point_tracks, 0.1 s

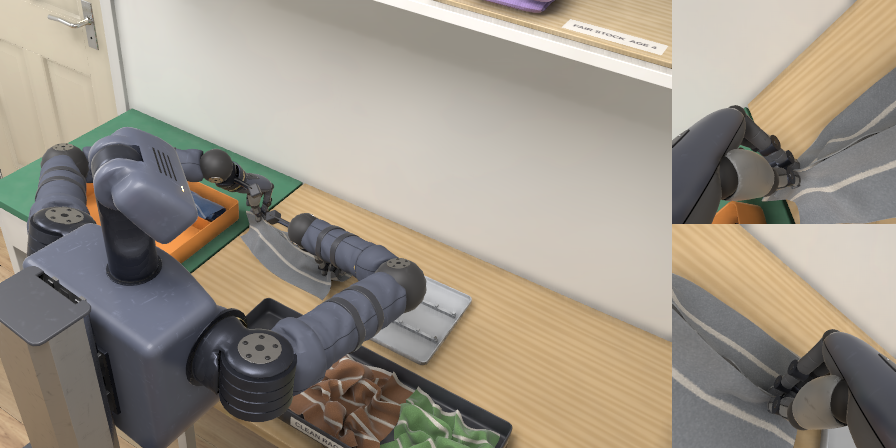R -21 103 1725, -3 76 65, 57 -52 64, 0, tips 15 39 126, 21 50 126, 3 49 126, -13 47 122, -28 49 109. L -182 -22 1790, -1 76 65, -66 48 -57, 0, tips 16 -40 126, 22 -53 126, 8 -51 127, -12 -47 121, -28 -49 109. Camera 1183, 5 -78 -62
0: (327.1, 228.0, 1.647)
1: (323.5, 269.5, 1.718)
2: (328.5, 264.8, 1.731)
3: (0.015, 0.039, 0.126)
4: (0.021, 0.050, 0.126)
5: (0.003, 0.049, 0.126)
6: (-0.013, 0.047, 0.122)
7: (-0.028, 0.049, 0.109)
10: (256.6, 174.1, 1.712)
11: (256.5, 215.9, 1.784)
12: (262.5, 212.0, 1.796)
13: (0.016, -0.040, 0.126)
14: (0.022, -0.053, 0.126)
15: (0.008, -0.051, 0.127)
16: (-0.012, -0.047, 0.121)
17: (-0.028, -0.049, 0.109)

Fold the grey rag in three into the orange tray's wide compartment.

0: (327.6, 224.8, 1.641)
1: (324.0, 266.7, 1.712)
2: (329.0, 261.9, 1.725)
3: (0.019, 0.075, 0.107)
4: (0.019, 0.030, 0.116)
5: (0.005, 0.039, 0.120)
13: (0.019, -0.080, 0.107)
14: (0.019, -0.031, 0.117)
15: (0.005, -0.038, 0.120)
